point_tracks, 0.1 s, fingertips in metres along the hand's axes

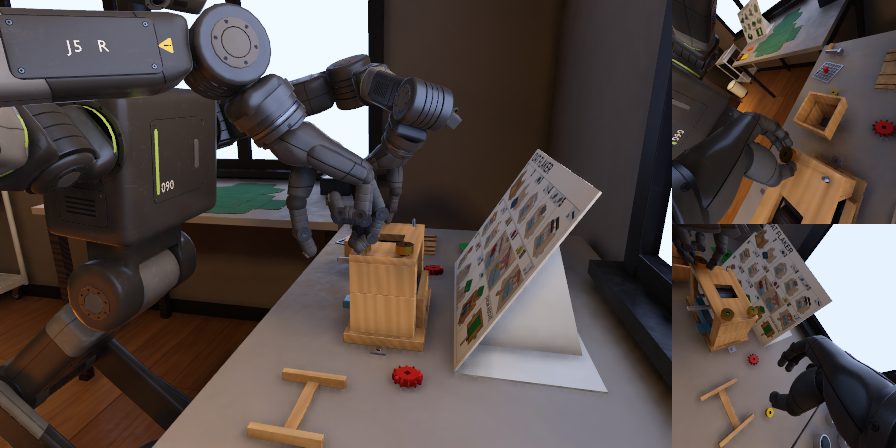R -3 20 498, 2 96 28, 96 -10 28, 40, tips 15 19 124, 24 74 125, 6 74 125, -10 40 66, -21 39 59. L 80 -18 817, 2 96 28, 64 20 -74, 22, tips 15 -28 125, 25 -65 126, 6 -66 126, -10 -43 56, -22 -42 51. Base. Camera 377, -2 -96 -28
0: (330.1, 132.0, 0.465)
1: (306.8, 243.9, 0.490)
2: (357.7, 238.0, 0.506)
3 thumb: (0.015, 0.019, 0.124)
4 index: (0.024, 0.074, 0.125)
5 middle: (0.006, 0.074, 0.125)
6 ring: (-0.010, 0.040, 0.066)
7 little: (-0.021, 0.039, 0.059)
10: (379.1, 147.4, 0.784)
11: (386.9, 215.2, 0.802)
12: (370.6, 211.1, 0.833)
13 thumb: (0.015, -0.028, 0.125)
14 index: (0.025, -0.065, 0.126)
15 middle: (0.006, -0.066, 0.126)
16 ring: (-0.010, -0.043, 0.056)
17 little: (-0.022, -0.042, 0.051)
base: (0.000, 0.000, 0.000)

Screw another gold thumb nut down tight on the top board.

0: (330.1, 131.3, 0.464)
1: (306.9, 243.3, 0.490)
2: (357.9, 237.3, 0.506)
3 thumb: (0.014, 0.019, 0.125)
7 little: (-0.022, 0.039, 0.060)
10: (378.5, 146.8, 0.784)
11: (390.3, 213.5, 0.808)
12: (366.9, 211.7, 0.826)
13 thumb: (0.016, -0.026, 0.125)
14 index: (0.025, -0.067, 0.125)
15 middle: (0.006, -0.067, 0.126)
16 ring: (-0.010, -0.044, 0.056)
17 little: (-0.021, -0.042, 0.051)
